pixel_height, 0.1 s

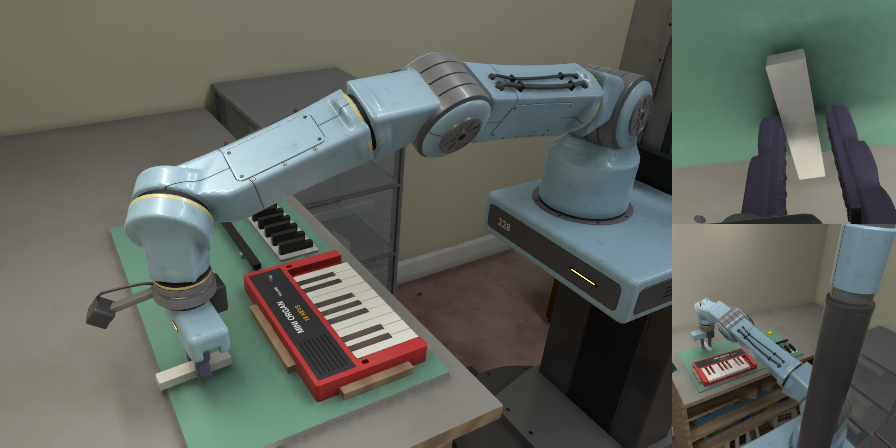R -167 481 531, 0 100 0, 51 0 -86, 23. Base. Camera 514, 0 49 87, 100 0 0

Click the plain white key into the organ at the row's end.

R194352034500500500477 B500500500
